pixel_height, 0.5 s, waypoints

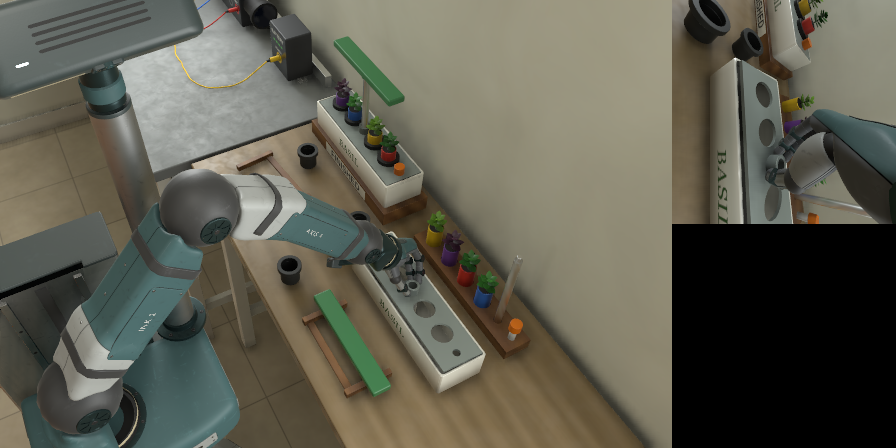R 150 1062 754, 34 91 -23, 44 6 90, 20, tips 15 24 124, 21 59 125, 4 60 126. Base. Camera 1154, 0 76 65, 100 0 0

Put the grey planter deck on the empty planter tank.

R409283088504499493485t501518495i499490496m500494497 B500500500
